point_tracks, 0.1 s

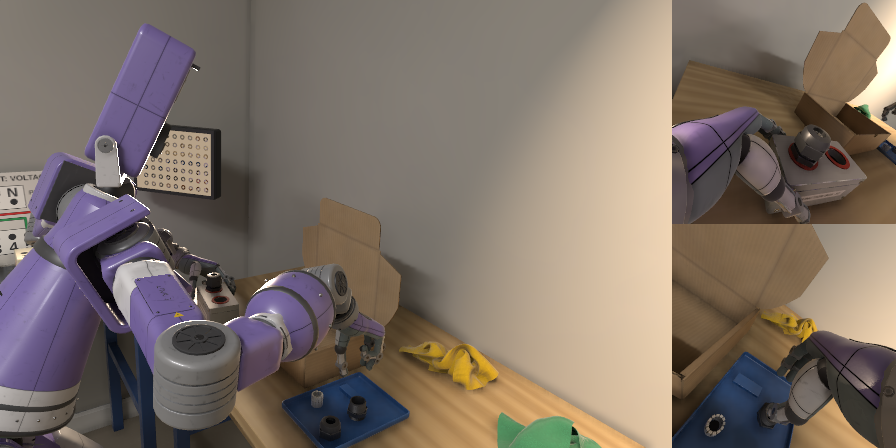R 38 271 934, -7 95 29, 80 -13 59, 40, tips 15 19 124, 23 74 126, 6 74 125, -10 40 67. L -336 187 1323, 34 76 -56, -89 8 -44, 94, tips 15 8 124, 24 -101 126, 6 -101 125, -10 -40 66. Base. Camera 626, 6 -96 -29
0: (360.1, 307.8, 0.899)
1: (342.7, 369.1, 0.916)
2: (366.8, 359.8, 0.952)
3: (0.015, 0.019, 0.124)
4: (0.023, 0.074, 0.126)
5: (0.006, 0.074, 0.125)
6: (-0.010, 0.040, 0.067)
10: (202.5, 256.8, 1.390)
11: (189.5, 295.0, 1.298)
12: (231.7, 289.1, 1.348)
13: (0.015, 0.008, 0.124)
14: (0.024, -0.101, 0.126)
15: (0.006, -0.101, 0.125)
16: (-0.010, -0.040, 0.066)
base: (0.000, 0.000, 0.000)

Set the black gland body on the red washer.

0: (363.4, 324.5, 0.886)
1: (346.0, 386.5, 0.904)
2: (370.5, 376.6, 0.938)
4: (0.024, 0.074, 0.126)
10: (202.6, 256.7, 1.390)
11: (189.6, 294.9, 1.298)
12: (231.8, 289.0, 1.349)
15: (0.006, -0.102, 0.125)
